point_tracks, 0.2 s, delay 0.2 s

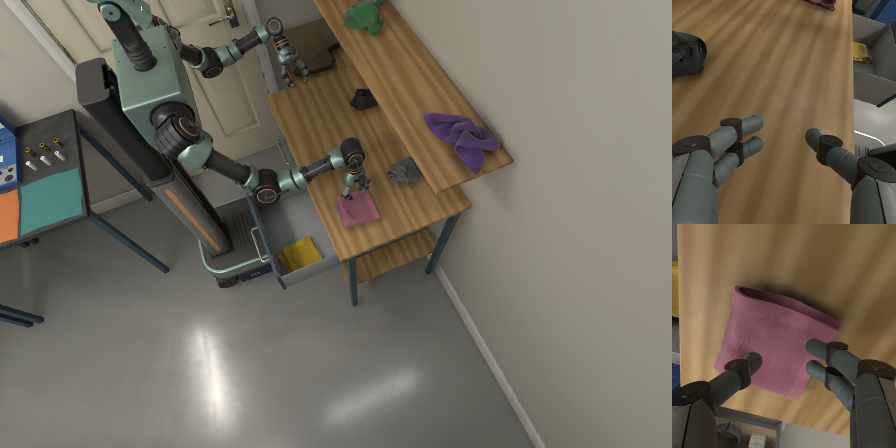R 77 -116 1469, 9 52 85, 73 -62 30, 41, tips 0 -30 146, 12 28 147, -12 29 147. L -164 -623 1693, 39 87 31, -82 48 -31, 39, tips 0 29 146, 12 -28 146, -12 -28 146. Base. Camera 2148, -6 -44 -90
0: (353.5, 172.6, 1.368)
1: (349.5, 197.3, 1.460)
2: (360.9, 187.7, 1.479)
3: (0.000, -0.030, 0.146)
4: (0.012, 0.028, 0.147)
5: (-0.012, 0.029, 0.147)
10: (285.8, 53.7, 1.656)
11: (291.8, 83.6, 1.684)
12: (303.3, 78.6, 1.703)
13: (0.000, 0.029, 0.146)
14: (0.012, -0.028, 0.146)
15: (-0.012, -0.028, 0.146)
base: (0.000, 0.000, 0.000)

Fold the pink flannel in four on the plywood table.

0: (356.6, 180.6, 1.360)
1: (350.2, 200.6, 1.464)
2: (364.1, 193.2, 1.473)
4: (0.012, 0.029, 0.147)
10: (285.8, 53.7, 1.656)
11: (291.8, 83.6, 1.684)
12: (303.4, 78.6, 1.703)
13: (0.000, 0.029, 0.145)
